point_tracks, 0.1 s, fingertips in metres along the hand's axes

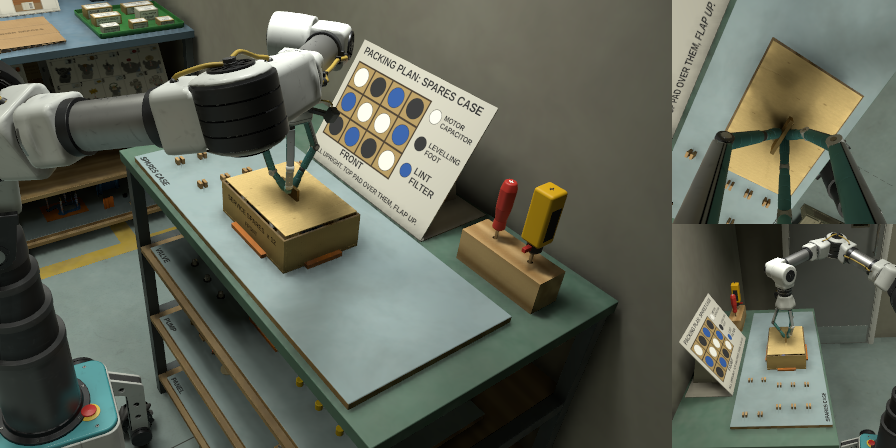R -91 -72 1223, -6 82 57, -81 30 -51, 1, tips 0 -10 199, 3 3 199, -4 4 198. Base. Camera 764, 7 -82 -57
0: (288.8, 129.2, 1.154)
1: (292.1, 184.1, 1.228)
2: (283.0, 187.0, 1.217)
3 thumb: (0.000, -0.010, 0.199)
4 index: (0.003, 0.003, 0.199)
5 middle: (-0.004, 0.004, 0.198)
base: (0.000, 0.000, 0.000)

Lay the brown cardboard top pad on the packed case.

0: (288.2, 132.2, 1.158)
1: (296.5, 185.2, 1.237)
2: (277.6, 191.2, 1.215)
3 thumb: (0.000, 0.010, 0.191)
4 index: (-0.020, -0.012, 0.186)
5 middle: (0.019, -0.010, 0.186)
